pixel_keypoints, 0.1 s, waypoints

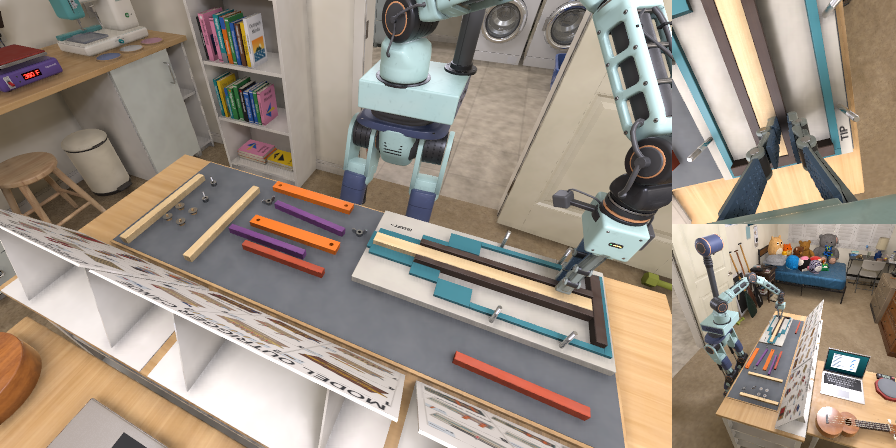R 452 111 645, 1 71 71, 42 -64 64, 13. Base. Camera 610, -1 -71 -71

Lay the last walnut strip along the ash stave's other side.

R761522500728597492727570507 B500500501
